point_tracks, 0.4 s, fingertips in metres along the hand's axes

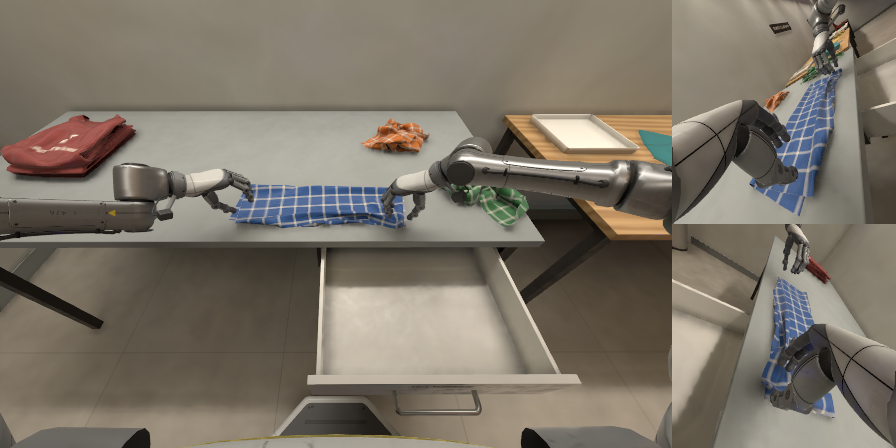R 183 -28 717, -2 65 76, -94 -26 20, 40, tips 14 23 134, 25 78 135, 6 78 136, -12 79 131. L -269 -58 706, 32 44 84, -76 65 -5, 40, tips 14 -23 135, 25 -79 136, 6 -79 135, -11 -80 131. Base. Head 0 49. Camera 1365, 0 -66 -75
0: (409.4, 180.1, 0.626)
1: (409.7, 215.7, 0.711)
2: (388.8, 210.4, 0.723)
3 thumb: (0.014, 0.023, 0.134)
4 index: (0.025, 0.078, 0.135)
5 middle: (0.006, 0.078, 0.136)
6 ring: (-0.012, 0.079, 0.131)
10: (207.1, 177.0, 0.606)
11: (230.9, 209.2, 0.705)
12: (247.4, 195.5, 0.708)
13 thumb: (0.014, -0.023, 0.135)
14 index: (0.025, -0.079, 0.136)
15 middle: (0.006, -0.079, 0.135)
16 ring: (-0.011, -0.080, 0.131)
base: (0.000, 0.000, 0.000)
head: (-0.001, 0.849)

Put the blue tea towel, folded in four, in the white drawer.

0: (412.8, 168.5, 0.599)
1: (412.7, 206.9, 0.684)
2: (391.0, 201.6, 0.696)
3 thumb: (0.014, 0.022, 0.134)
5 middle: (0.006, 0.079, 0.136)
14 index: (0.025, -0.079, 0.135)
head: (0.000, 0.849)
